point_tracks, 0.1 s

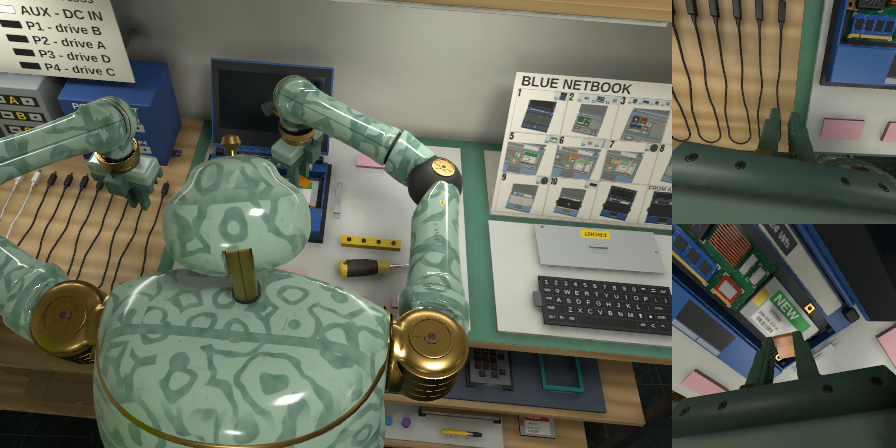R -77 -98 1226, -3 60 80, 55 -66 51, 23. L -367 -42 1107, -2 55 83, 97 22 -12, 12. Base. Camera 1842, 3 -60 -80
0: (296.6, 133.9, 1.130)
1: (291.8, 182.2, 1.215)
2: (303.8, 169.5, 1.237)
10: (120.5, 159.3, 1.007)
11: (146.5, 202.4, 1.105)
12: (130.6, 198.7, 1.109)
base: (0.000, 0.000, 0.000)

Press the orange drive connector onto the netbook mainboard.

0: (276.4, 128.4, 1.139)
1: (277.3, 173.4, 1.230)
2: (280.6, 166.6, 1.242)
10: (120.5, 159.3, 1.007)
11: (146.6, 202.4, 1.105)
12: (130.6, 198.7, 1.109)
